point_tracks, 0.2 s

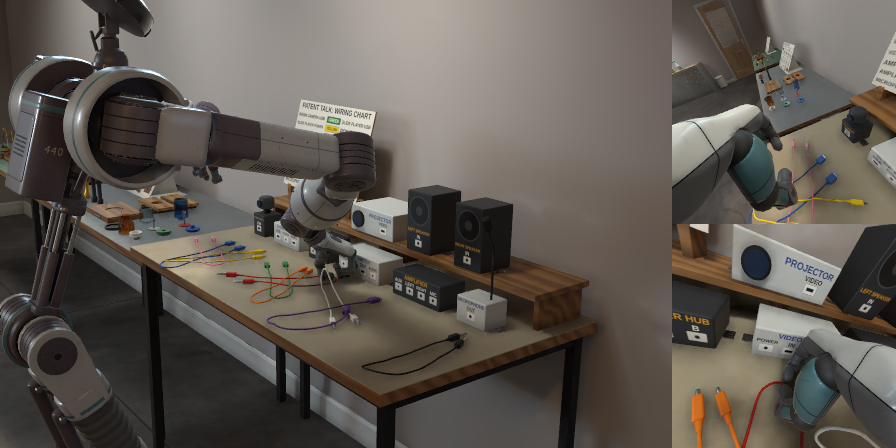R 1 160 2396, -3 89 46, 96 -9 25, 0, tips 24 42 133, 27 72 135, 9 54 93. L -383 -127 2549, 20 90 39, 59 21 -78, 20, tips 24 -30 134, 25 -87 135, 8 -54 93. Base. Camera 1571, 0 -97 -26
0: (336.9, 242.0, 2.342)
1: (332.0, 279.1, 2.394)
2: (338.8, 278.4, 2.399)
3: (0.024, 0.042, 0.133)
4: (0.027, 0.072, 0.135)
5: (0.009, 0.054, 0.093)
10: (199.3, 144.5, 2.502)
11: (212.8, 182.4, 2.534)
12: (206.6, 180.2, 2.565)
13: (0.024, -0.030, 0.134)
14: (0.025, -0.087, 0.135)
15: (0.008, -0.054, 0.093)
base: (0.000, 0.000, 0.000)

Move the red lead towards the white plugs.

0: (338.8, 242.1, 2.345)
1: (333.1, 279.3, 2.396)
2: (339.8, 278.7, 2.401)
3: (0.024, 0.046, 0.133)
4: (0.028, 0.067, 0.135)
10: (199.7, 144.7, 2.503)
11: (213.1, 182.6, 2.535)
12: (207.0, 180.4, 2.566)
15: (0.008, -0.055, 0.093)
